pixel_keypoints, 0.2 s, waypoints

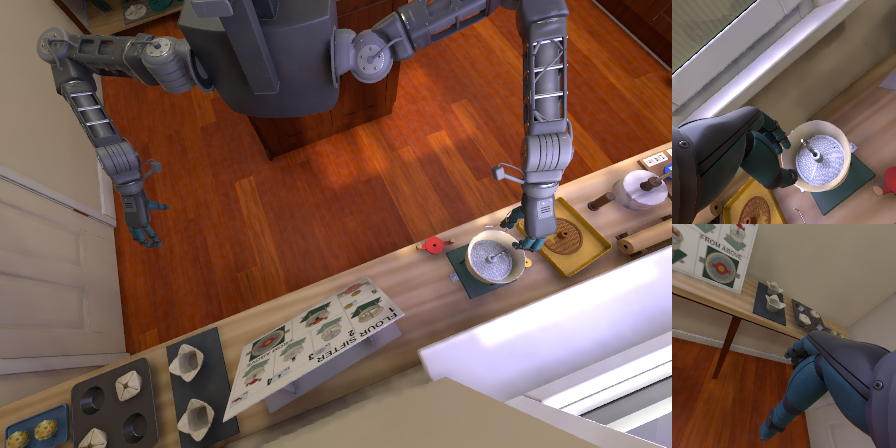R -520 4 912, 9 35 93, -4 93 -35, 96, tips 15 -12 123, 21 106 124, 4 106 125, -13 107 122. L 438 24 748, 9 35 93, -23 -90 36, 33, tips 16 -23 125, 24 -71 125, 6 -71 125, -10 -41 65. Base. Camera 943, -9 -35 -93

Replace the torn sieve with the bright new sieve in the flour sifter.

R297476500 L703465548675483538681507543t500500499i500499500m500500500r500500499 B500500500
